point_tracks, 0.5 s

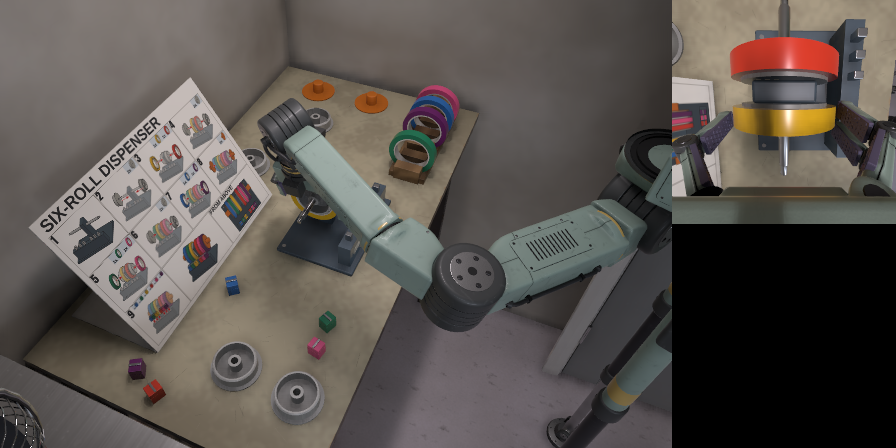R -43 -46 1080, 14 43 89, 91 29 -29, 117. Base. Camera 864, -1 -67 -74
0: (301.2, 167.9, 0.973)
1: (282.4, 189.9, 1.100)
2: (345.3, 209.6, 1.061)
base: (0.000, 0.000, 0.000)

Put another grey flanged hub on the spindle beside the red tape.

0: (297.4, 154.6, 0.945)
1: (278.4, 178.9, 1.072)
2: (343.0, 198.5, 1.033)
